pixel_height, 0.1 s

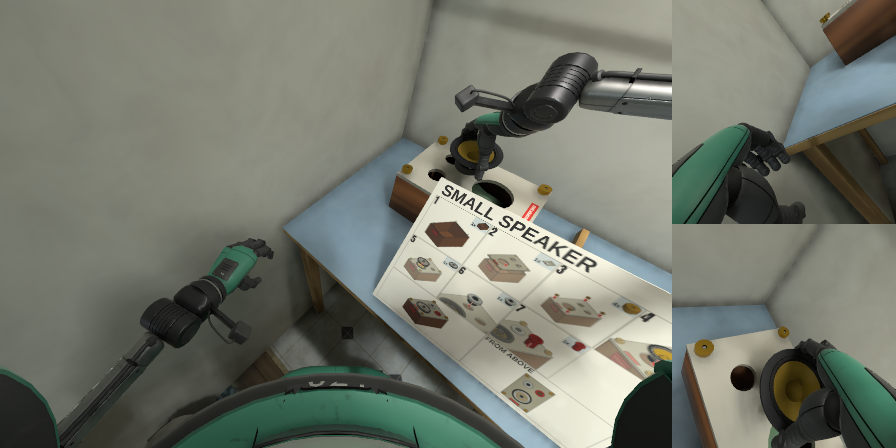R 286 360 422, 0 100 -5, 17 5 98, 96, tips 2 13 125, 22 131 108, 4 129 111, -13 128 108, -30 123 86. L -177 532 261, 15 91 39, -34 41 -84, 46, tips 15 -17 124, 21 -77 125, 4 -77 125, -13 -77 121, -27 -79 109. Base. Head 0 50. Camera 569, -1 81 59, 100 1 0

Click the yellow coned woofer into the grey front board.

R483167208500497500491t503526499i498491506m500494503r500496502l500500499 L261267037500500500501t500500500i500499501m501500500r500500500l500500500 B500500500
